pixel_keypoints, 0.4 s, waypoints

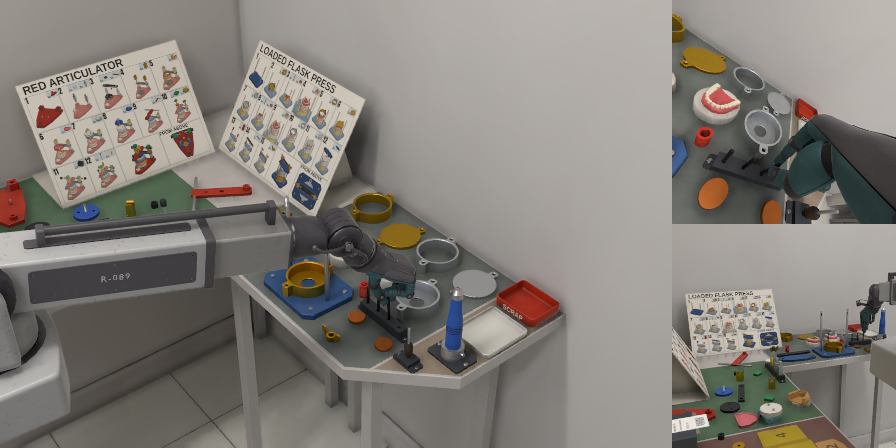R 105 144 1730, 1 82 58, 92 -23 31, 0, tips 20 37 123, 20 53 120, 6 36 87, -9 31 78, -18 32 70. Base. Camera 2029, -1 -82 -57

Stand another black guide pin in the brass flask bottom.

R544457465538539467548536466t501508497i500492497m500500500r500500500l501501500
